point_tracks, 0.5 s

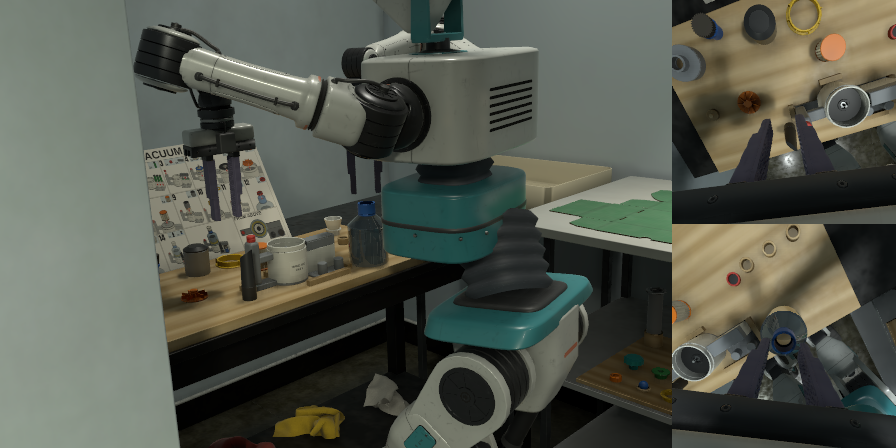R 63 -78 1563, 6 97 25, 100 -6 0, 40. L -214 -23 1432, 6 96 26, 86 -18 48, 32. Base. Camera 512, -6 -97 -25
0: (362.1, 129.8, 1.533)
1: (350.7, 187.0, 1.563)
2: (378.7, 185.4, 1.563)
10: (219.1, 150.3, 1.400)
11: (237.8, 208.9, 1.444)
12: (212.7, 213.6, 1.419)
base: (0.000, 0.000, 0.000)

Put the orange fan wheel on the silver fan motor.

0: (362.0, 129.7, 1.533)
1: (350.7, 186.9, 1.563)
2: (378.7, 185.2, 1.563)
10: (184.8, 198.2, 1.392)
11: (204.3, 255.9, 1.435)
12: (178.5, 261.4, 1.410)
